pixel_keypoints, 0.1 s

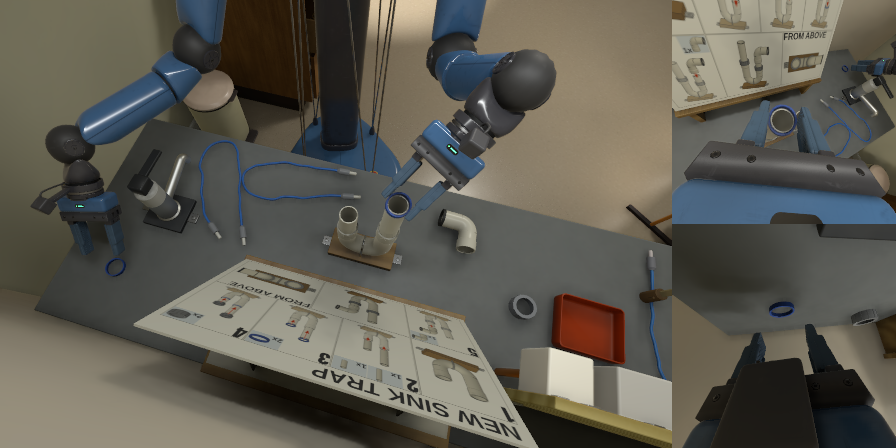R -512 52 735, -1 91 41, 100 1 0, 59. L 103 -35 528, -62 67 41, -69 -72 13, 40. Base. Camera 767, 0 -37 -93

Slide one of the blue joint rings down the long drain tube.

R252457500 L618373505550445507577484499 B500500500
